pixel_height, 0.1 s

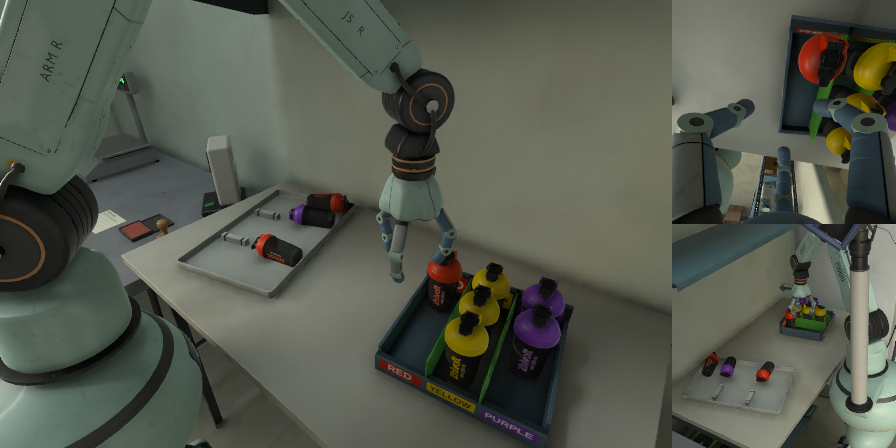R 99 358 483, 1 100 0, 54 -1 -84, 76, tips 0 -46 146, 40 23 146, -40 23 146. Base. Camera 516, -3 51 86, 100 5 0

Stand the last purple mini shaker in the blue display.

R385242152501489501501t500499500i501500500m499500500 B500500500
